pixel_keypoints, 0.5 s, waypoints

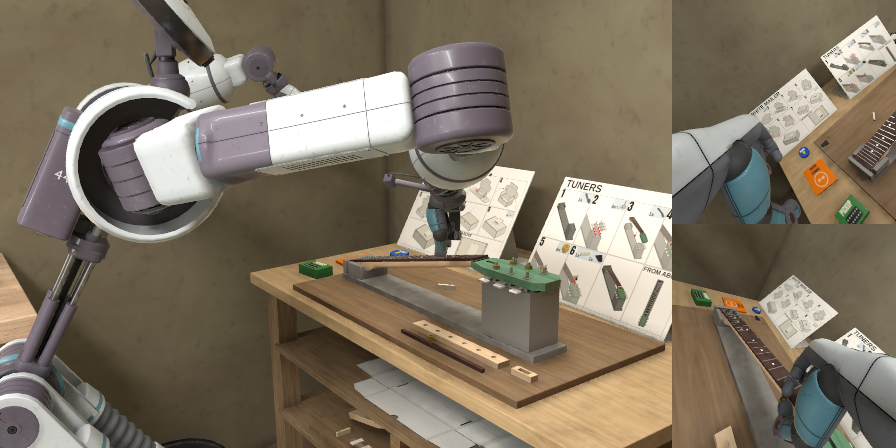R 226 63 1436, 7 96 29, 35 -29 89, 0, tips 24 42 133, 28 70 135, 9 55 81. L -74 -215 1881, 4 97 23, -94 12 -33, 42, tips 22 -16 147, 21 -101 148, 9 -55 93. Base. Camera 566, -4 -97 -23

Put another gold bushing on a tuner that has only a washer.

R653448435652539436651535438t501504499i501496498m500500500 L470314500461382500483380500t499499500i500500500m500500499 B500500500
